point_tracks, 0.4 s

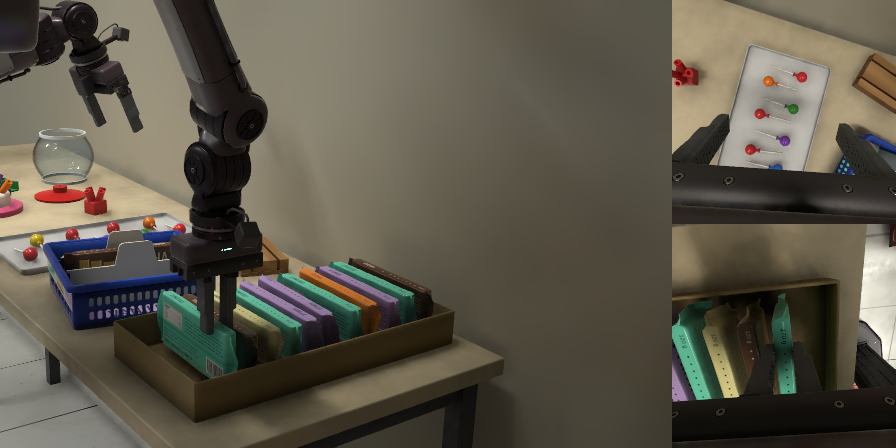R -156 128 1186, -4 96 28, -80 14 -59, 18. L -421 -196 1747, 25 83 49, 74 16 -65, 110. Base. Camera 564, 4 -96 -28
0: (216.1, 233.0, 1.152)
1: (228.2, 317.8, 1.197)
2: (202.9, 323.7, 1.175)
10: (92.4, 63.9, 1.688)
11: (136.8, 124.1, 1.705)
12: (97.0, 118.3, 1.789)
base: (0.000, 0.000, 0.000)

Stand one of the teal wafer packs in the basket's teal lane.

0: (212.6, 162.8, 1.142)
1: (223.8, 251.0, 1.187)
2: (200.6, 255.7, 1.165)
10: (91.7, 63.7, 1.688)
11: (136.2, 123.9, 1.705)
12: (96.4, 118.2, 1.789)
